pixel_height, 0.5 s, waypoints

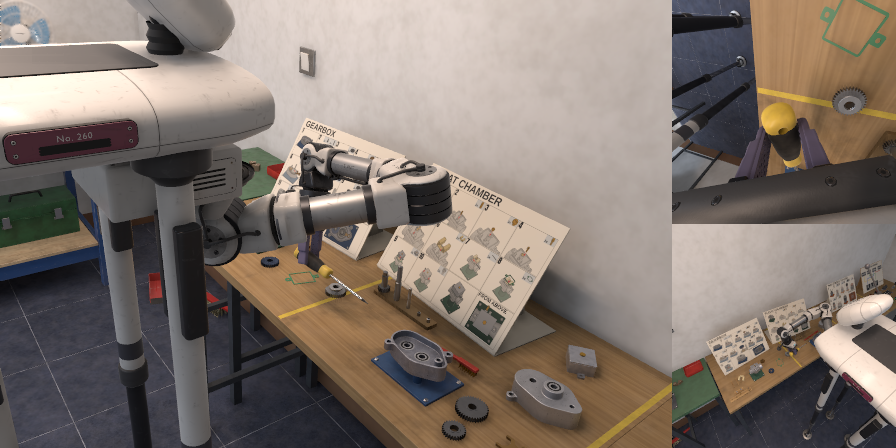R -26 637 1159, -5 93 -37, 56 33 76, 33. Base. Camera 753, 2 43 90, 100 -6 0

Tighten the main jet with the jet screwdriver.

R288224174494457570467 B500500500
